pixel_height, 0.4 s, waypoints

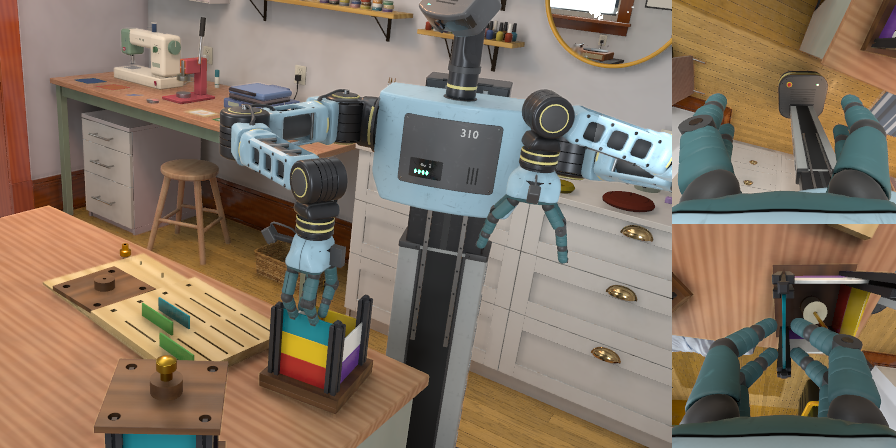R 0 549 1017, 0 100 0, 44 0 90, 13, tips 19 -14 131, 19 15 131, -19 15 131, -19 -15 131. L 348 435 1089, 0 100 0, -96 0 29, 112, tips 19 66 131, 19 -66 131, -19 -66 131, -19 66 131. Base. Camera 712, 3 36 93, 100 -8 0

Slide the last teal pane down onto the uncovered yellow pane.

R282279196500508500501t500499499i500500500m500500500r500500500 L522243277500500500500 B500500500
